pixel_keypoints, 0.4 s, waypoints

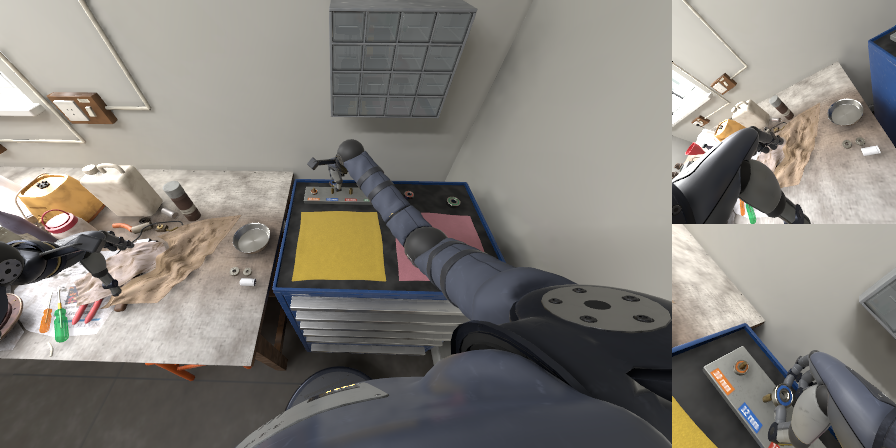R -4 -143 825, 0 62 78, -28 -76 59, 17, tips 17 23 107, 18 64 108, 6 45 64, -10 42 58, -22 41 52. L -470 92 500, 0 62 79, 34 74 -58, 96, tips 15 12 123, 21 -106 124, 4 -106 125, -13 -107 122, -28 -104 102. Base. Head -20 52. Camera 1576, 0 -62 -79

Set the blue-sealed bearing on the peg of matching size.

R496406527497449530495443518t500502499i500495498m500500500r500500500l500500500 L236514500 B500500500
